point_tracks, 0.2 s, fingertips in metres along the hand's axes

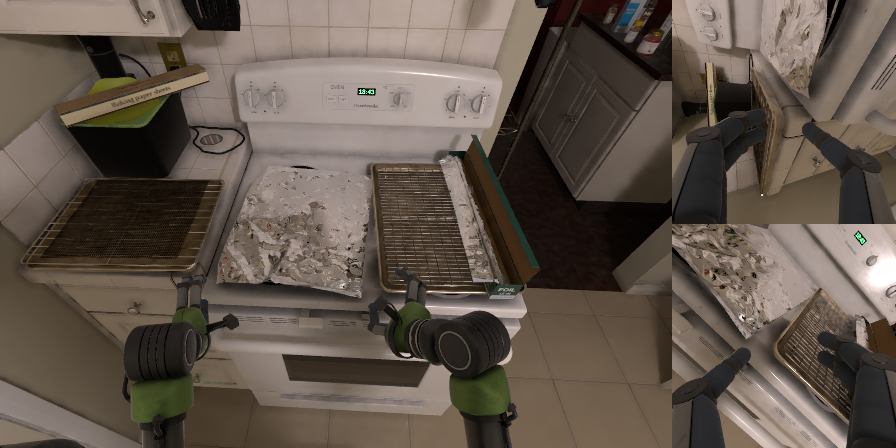R 106 138 681, -14 -33 93, 65 -74 -17, 74, tips 0 -46 146, 12 44 147, -12 45 147. L -280 145 702, -20 -42 89, 8 89 44, 40, tips 0 29 146, 12 -28 147, -12 -28 147. Camera 702, 0 -67 -74
0: (408.5, 329.7, 0.569)
1: (372.4, 308.4, 0.689)
2: (404.2, 275.3, 0.673)
3 thumb: (0.000, -0.046, 0.146)
4 index: (0.012, 0.044, 0.147)
5 middle: (-0.012, 0.045, 0.147)
10: (188.6, 334.7, 0.596)
11: (202.6, 304.8, 0.715)
12: (195.1, 281.5, 0.689)
13 thumb: (0.000, 0.029, 0.146)
14 index: (0.012, -0.028, 0.147)
15 middle: (-0.012, -0.028, 0.147)

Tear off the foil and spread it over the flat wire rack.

done
